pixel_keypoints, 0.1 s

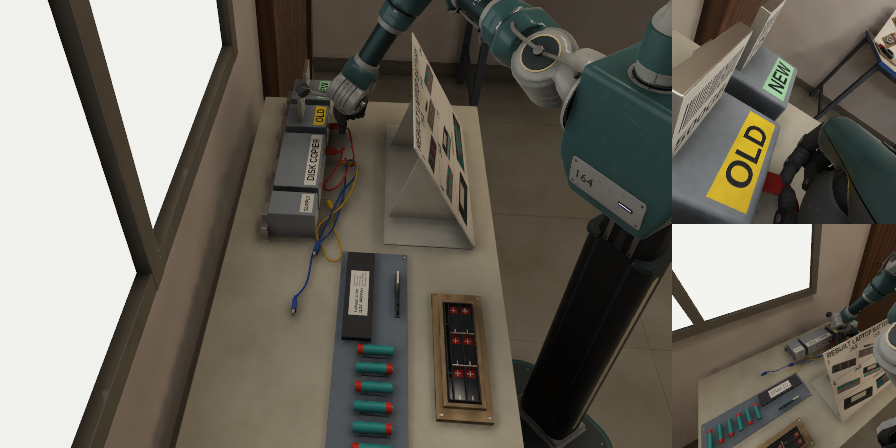R 14 -239 1616, -6 64 76, 15 -75 64, 0, tips 13 37 106, 19 52 108, 7 45 62, -10 43 56, -22 42 51. Base. Camera 1012, 1 -70 -71

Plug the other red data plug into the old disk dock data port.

R508299499504361499505353499t506511494i503488492m500500500r500500500l500500500 B500499502
